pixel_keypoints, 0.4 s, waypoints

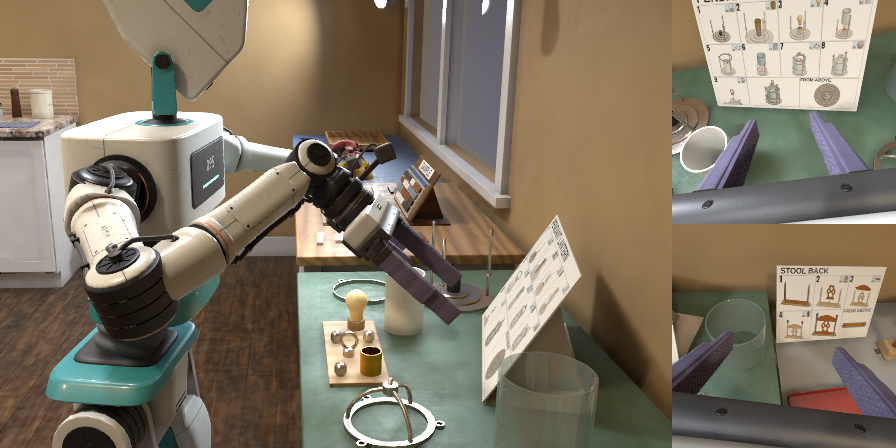R 156 94 992, 75 66 5, -18 26 -95, 128. L 129 59 1459, 76 62 19, 2 27 -96, 66. Base. Camera 682, 1 -96 -27

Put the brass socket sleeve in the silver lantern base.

R547515500613574500610632500 L489578463538646466532620467
